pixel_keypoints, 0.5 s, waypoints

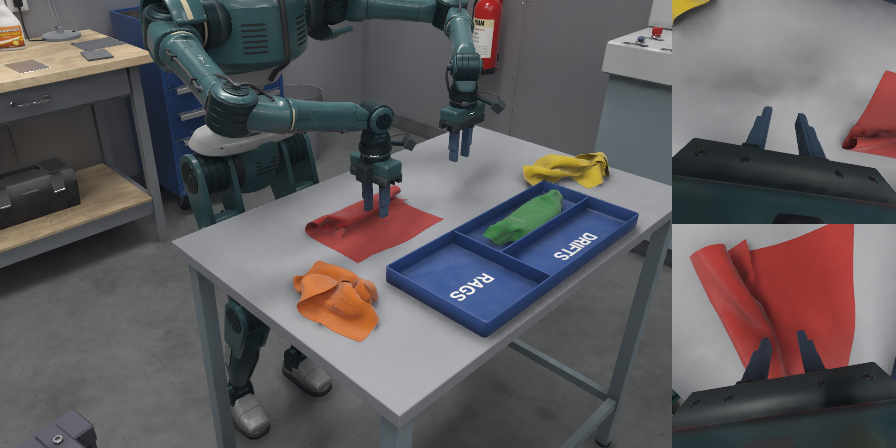R 88 -35 1345, 4 87 48, 67 33 -66, 36. L 296 -168 1471, 2 87 48, -74 34 -58, 34. Base. Camera 665, -2 -87 -49

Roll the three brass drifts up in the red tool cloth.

R538398498531469497547479500 L625322500 B500500500
